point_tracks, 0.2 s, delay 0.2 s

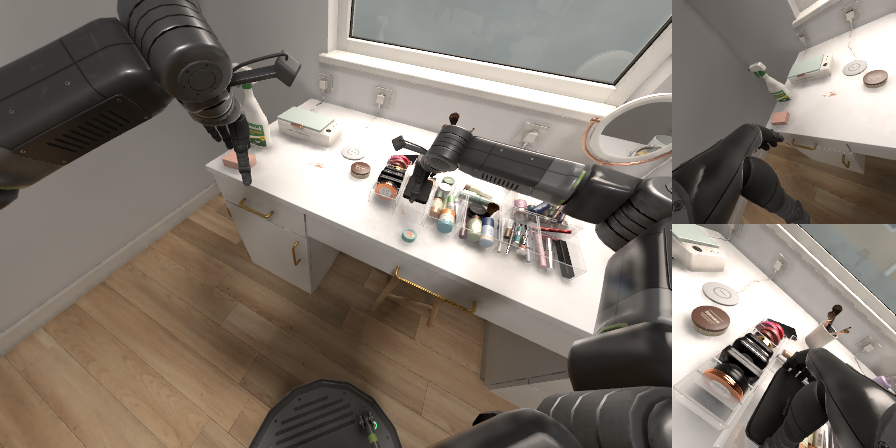R 239 -120 682, -6 59 80, 33 -75 58, 96, tips 16 -23 118, 21 96 125, 3 94 124, -13 92 122, -27 92 108. L -173 -122 429, -5 65 76, 29 74 -61, 96, tips 15 12 123, 21 -106 124, 4 -106 125, -13 -107 122, -28 -104 102. Camera 508, 5 -64 -76
0: (430.2, 149.0, 0.586)
1: (411.8, 196.1, 0.649)
2: (416.6, 171.3, 0.716)
3: (0.016, -0.023, 0.118)
4: (0.021, 0.096, 0.125)
5: (0.003, 0.094, 0.124)
6: (-0.013, 0.092, 0.122)
7: (-0.027, 0.092, 0.108)
10: (223.3, 89.6, 0.338)
11: (245.6, 177.7, 0.394)
12: (242.6, 142.9, 0.465)
13: (0.015, 0.012, 0.123)
14: (0.021, -0.106, 0.124)
15: (0.004, -0.106, 0.125)
16: (-0.013, -0.107, 0.122)
17: (-0.028, -0.104, 0.102)

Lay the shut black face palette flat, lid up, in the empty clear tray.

0: (426.1, 160.8, 0.613)
1: (408.9, 204.1, 0.678)
2: (413.5, 181.0, 0.740)
3: (0.014, -0.018, 0.120)
4: (0.021, 0.092, 0.126)
5: (0.004, 0.089, 0.124)
6: (-0.013, 0.088, 0.123)
10: (223.1, 89.7, 0.338)
11: (245.6, 177.7, 0.394)
12: (242.5, 142.9, 0.465)
